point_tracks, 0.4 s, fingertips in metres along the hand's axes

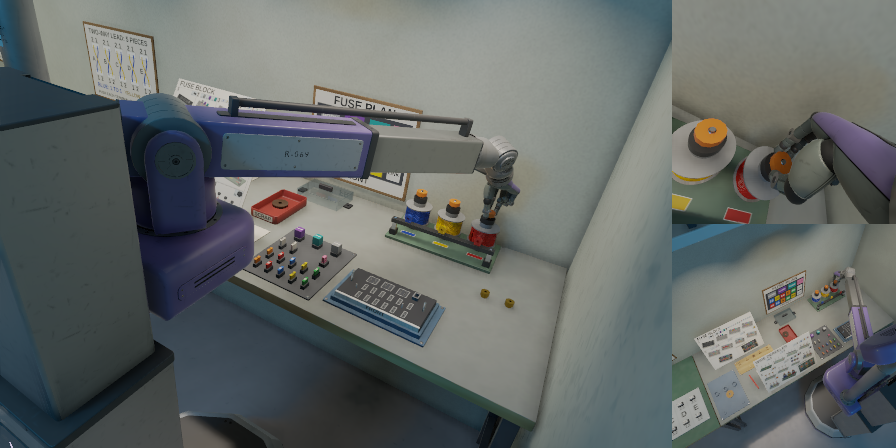R 428 -34 1213, -10 86 49, 66 -31 68, 22, tips 15 28 121, 25 64 123, 5 66 123, -8 28 65, -17 31 57. Base. Camera 656, 10 -86 -49
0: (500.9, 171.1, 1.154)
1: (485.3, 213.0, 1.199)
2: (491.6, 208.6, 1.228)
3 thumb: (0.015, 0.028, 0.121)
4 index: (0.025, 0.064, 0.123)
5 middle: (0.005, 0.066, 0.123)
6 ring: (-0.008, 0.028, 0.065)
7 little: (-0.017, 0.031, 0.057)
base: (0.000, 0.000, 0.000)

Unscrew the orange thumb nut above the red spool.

0: (501.6, 171.3, 1.153)
1: (485.5, 213.5, 1.196)
2: (492.5, 208.6, 1.228)
3 thumb: (0.016, 0.025, 0.122)
4 index: (0.024, 0.067, 0.123)
5 middle: (0.005, 0.069, 0.123)
6 ring: (-0.008, 0.028, 0.066)
7 little: (-0.016, 0.031, 0.058)
